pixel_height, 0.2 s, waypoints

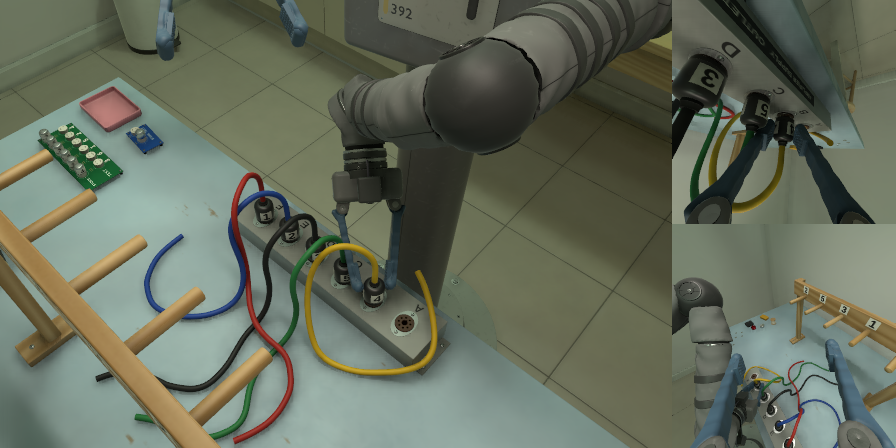R -111 340 530, 22 48 -85, -95 -9 -29, 124. L 46 710 474, 6 68 -73, 100 -1 7, 30. Camera 786, -1 77 63, 100 1 0

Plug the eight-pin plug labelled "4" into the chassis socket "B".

R232037446 L372282068501500500470
